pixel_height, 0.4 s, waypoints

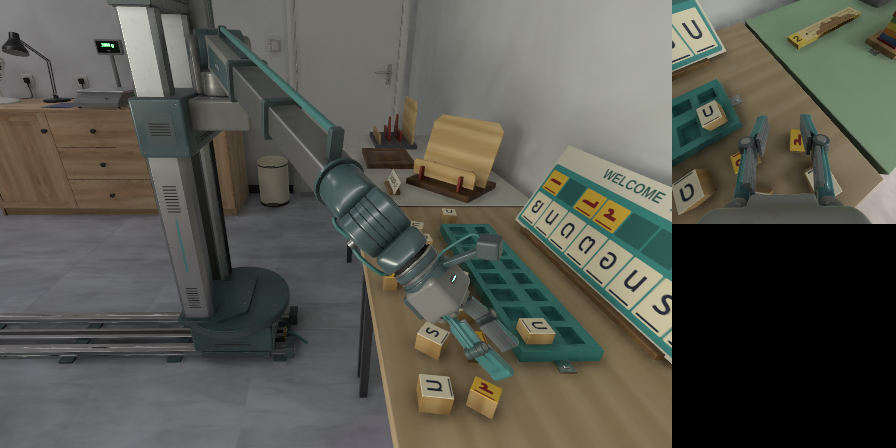R 213 342 316, 69 59 -40, -50 0 -86, 41. Base. Camera 421, 1 46 89, 100 -1 0

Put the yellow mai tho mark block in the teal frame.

R490366071500511501500 B500500500
